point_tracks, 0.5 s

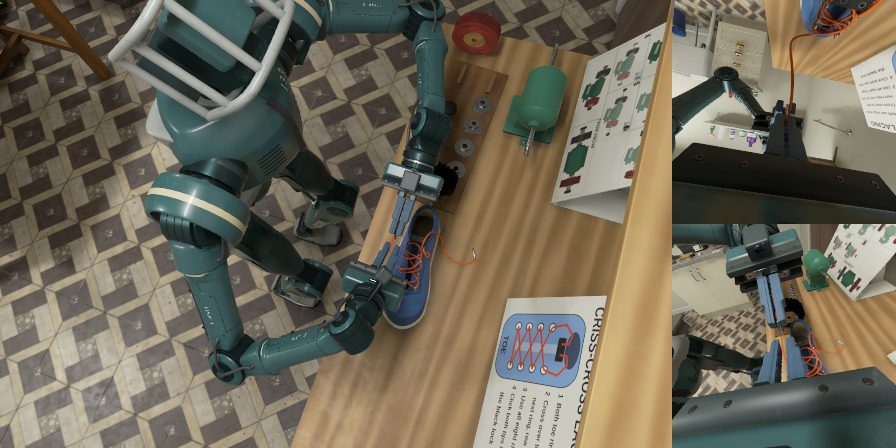R 108 53 1052, 39 -63 67, 92 34 -21, 8. L 120 9 1047, -30 95 9, 92 31 -23, 3. Base. Camera 1252, -10 -32 -94
0: (368.7, 293.6, 0.972)
1: (382.9, 247.2, 1.055)
2: (396.4, 252.2, 1.049)
10: (415.3, 169.3, 1.036)
11: (401.6, 229.6, 1.044)
12: (390.6, 226.0, 1.050)
base: (0.000, 0.000, 0.000)

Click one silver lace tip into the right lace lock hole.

0: (380.7, 305.4, 0.985)
1: (390.9, 256.9, 1.067)
2: (403.5, 264.1, 1.068)
10: (422.3, 172.2, 1.038)
11: (409.5, 230.0, 1.074)
12: (400.1, 226.8, 1.079)
